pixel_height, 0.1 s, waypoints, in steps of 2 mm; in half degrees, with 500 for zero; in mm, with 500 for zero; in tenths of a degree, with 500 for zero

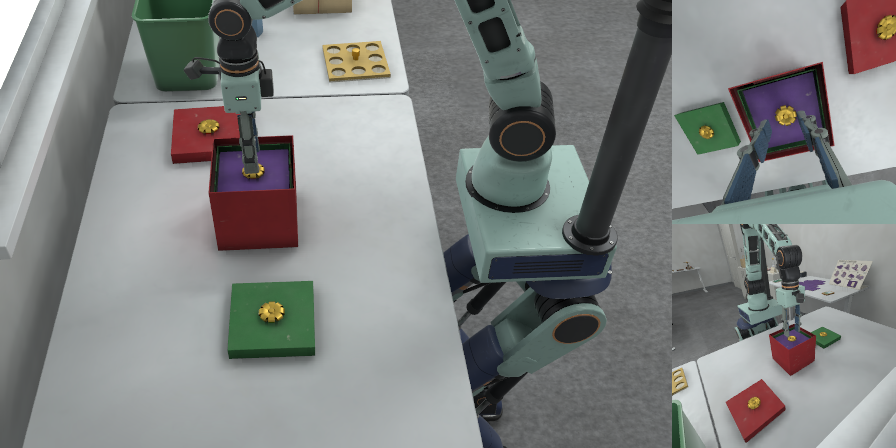R -156 879 1052, 2 100 0, -7 0 100, 47. Base. Camera 1857, 0 71 70, 100 0 0

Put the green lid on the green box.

R251160499501500501500 B500500500
